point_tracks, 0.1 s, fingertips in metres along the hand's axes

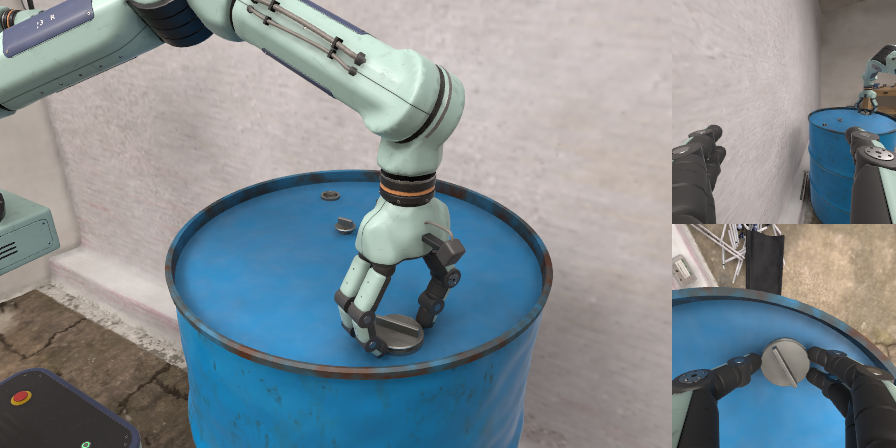R 78 124 675, 1 88 47, -87 24 -43, 58, tips 0 -41 176, 15 39 178, -15 41 178. L -566 -448 1262, 98 14 -12, -18 49 -86, 152, tips 0 92 177, 15 -91 178, -15 -91 178. Camera 1306, -1 -88 -47
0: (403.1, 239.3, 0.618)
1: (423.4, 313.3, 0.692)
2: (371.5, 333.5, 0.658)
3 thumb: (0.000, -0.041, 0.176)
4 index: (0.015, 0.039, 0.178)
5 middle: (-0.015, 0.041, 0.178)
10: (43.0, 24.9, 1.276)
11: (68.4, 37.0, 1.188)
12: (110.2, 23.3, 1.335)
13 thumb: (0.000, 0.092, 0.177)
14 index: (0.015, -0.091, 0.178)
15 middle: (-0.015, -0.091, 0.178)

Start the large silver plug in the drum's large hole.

0: (401.7, 239.8, 0.617)
1: (422.4, 322.5, 0.676)
2: (371.4, 325.1, 0.672)
3 thumb: (0.000, -0.027, 0.174)
4 index: (0.015, 0.029, 0.176)
5 middle: (-0.015, 0.030, 0.176)
10: (42.9, 24.9, 1.277)
11: (68.2, 36.9, 1.188)
12: (110.1, 23.2, 1.335)
